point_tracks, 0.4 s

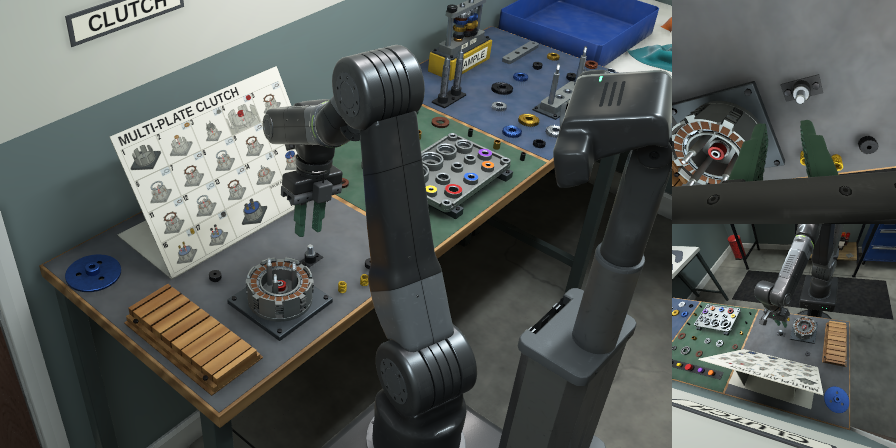R -54 6 1579, -9 86 50, 80 -23 55, 30. Base. Camera 1945, 2 -79 -62
0: (312.1, 171.3, 1.520)
1: (296.9, 229.1, 1.566)
2: (317.8, 223.1, 1.593)
base: (0.000, 0.000, 0.000)

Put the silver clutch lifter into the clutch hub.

0: (308.5, 184.9, 1.538)
1: (299.3, 239.5, 1.597)
2: (316.7, 228.3, 1.626)
